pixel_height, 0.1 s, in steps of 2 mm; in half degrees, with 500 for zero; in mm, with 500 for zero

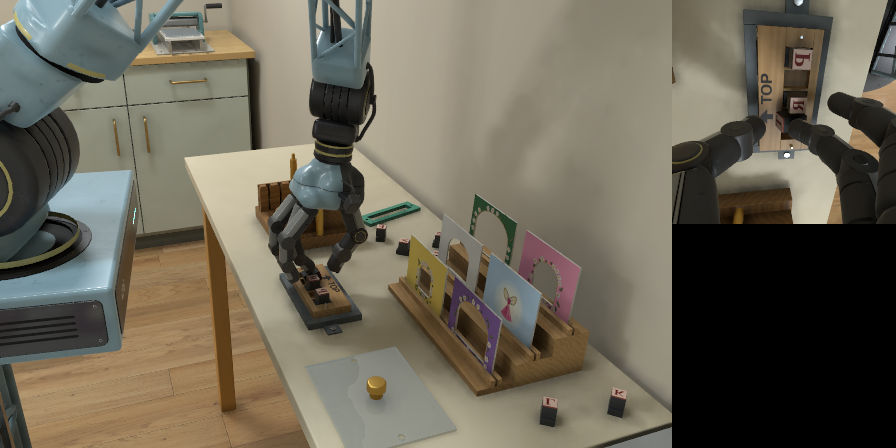R -26 518 951, -13 99 -5, -93 -14 -34, 22, tips 0 -31 176, 30 50 178, 0 14 178, -30 51 178. Camera 1378, 0 43 90, 100 -1 0

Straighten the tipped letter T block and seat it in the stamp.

R315261428500500500501t500500500i500500500m500500501r500500500
